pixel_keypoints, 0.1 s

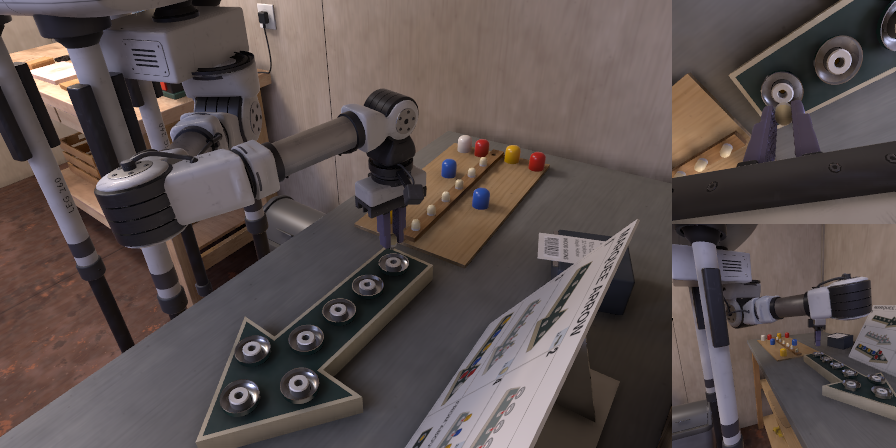R 96 23 831, 8 82 56, -85 34 -39, 17. Base. Camera 597, -7 -82 -56

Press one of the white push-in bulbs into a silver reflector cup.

R556442508561527504552533512
